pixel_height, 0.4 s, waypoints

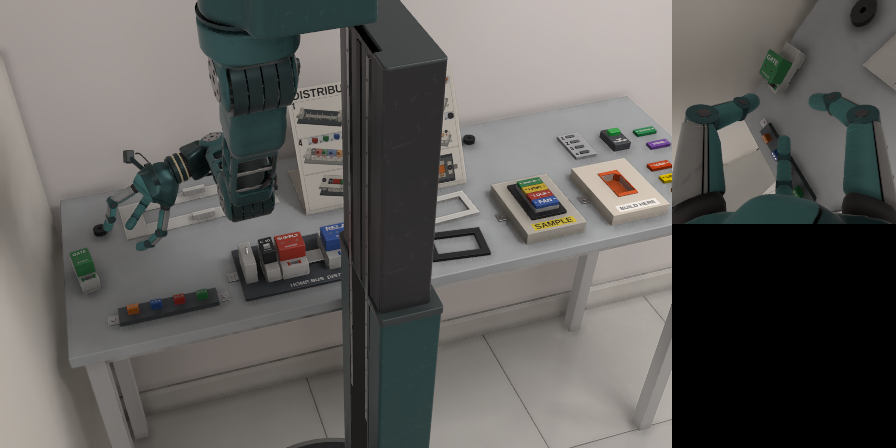R -441 1051 1255, -60 74 -31, 66 67 34, 67, tips 0 -41 153, 36 21 152, -36 21 153. Base. Camera 1159, -1 64 77, 100 2 0

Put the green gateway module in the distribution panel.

R127229108500500500501t500500500i500500500m500500500 B578500500
